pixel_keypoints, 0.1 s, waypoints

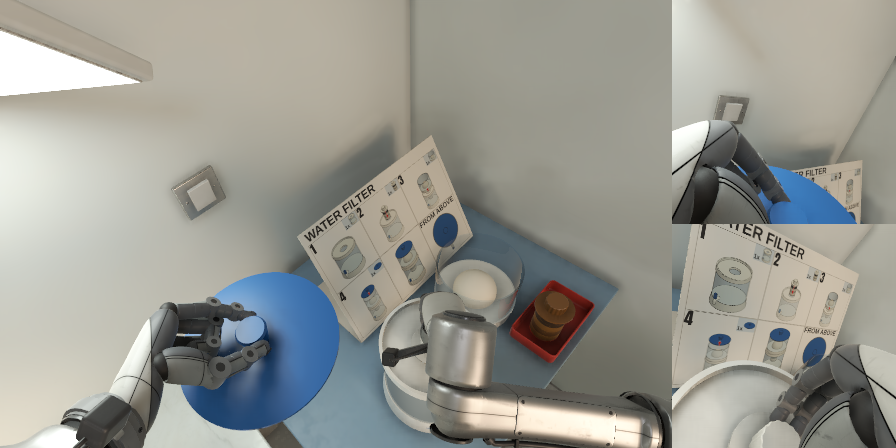R 168 200 718, 14 66 74, 6 -75 66, 35, tips 14 24 134, 26 76 135, 6 76 135, -11 46 60. L -92 118 450, 78 3 62, 48 61 -63, 14, tips 15 -30 133, 16 -72 135, 7 -49 68, -11 -46 60. Base. Camera 889, -14 -66 -74

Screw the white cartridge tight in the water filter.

R598610484600691481591640491t499495500i500506500m500506500r500499502 L294688498417673508410650489t503464485i506533486m500500500r500501501 B500500500
